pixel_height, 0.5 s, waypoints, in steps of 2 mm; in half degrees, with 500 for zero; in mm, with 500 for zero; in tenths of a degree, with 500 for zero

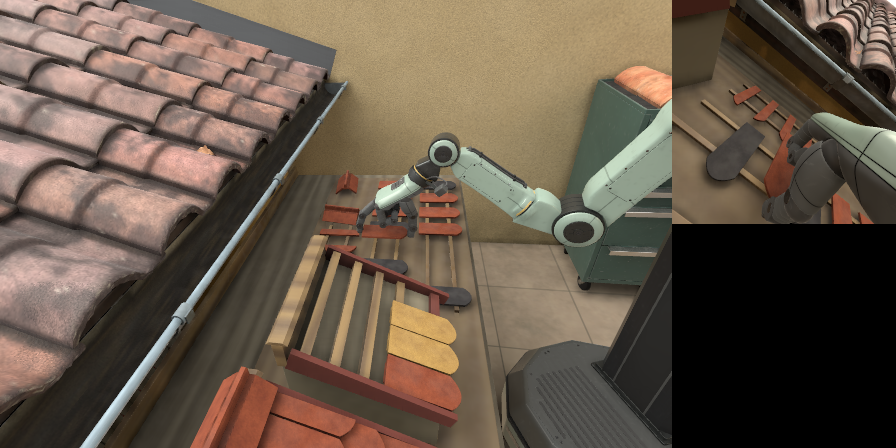R 97 587 816, -1 100 0, -99 -1 15, 72, tips 19 7 149, 27 50 76, 6 146 146, -13 45 71. Base. Camera 1468, -6 55 83, 99 10 0

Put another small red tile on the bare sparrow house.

R419242484505500536486t500507500i500500500m500494502r500500500
